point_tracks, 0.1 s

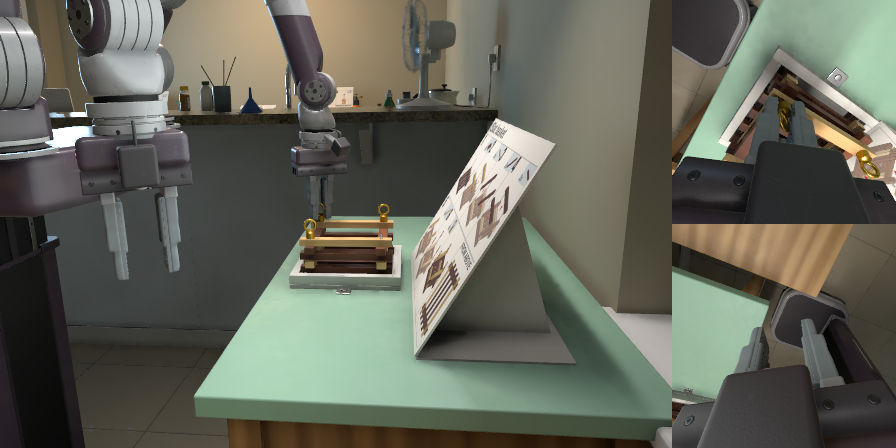R -184 36 545, 4 97 24, -91 13 -40, 36. L -30 -23 1064, 2 97 25, 95 -9 29, 14. Base. Camera 338, -2 -97 -25
0: (130.0, 135.1, 0.517)
1: (174.4, 255.2, 0.556)
2: (114.6, 264.2, 0.534)
10: (317.8, 147.2, 1.034)
11: (327.8, 209.9, 1.069)
12: (310.7, 211.4, 1.059)
base: (0.000, 0.000, 0.000)

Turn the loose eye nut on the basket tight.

0: (130.4, 135.1, 0.517)
1: (174.8, 255.2, 0.556)
2: (115.0, 264.2, 0.534)
10: (318.0, 147.5, 1.034)
11: (324.6, 211.1, 1.062)
12: (314.2, 210.9, 1.066)
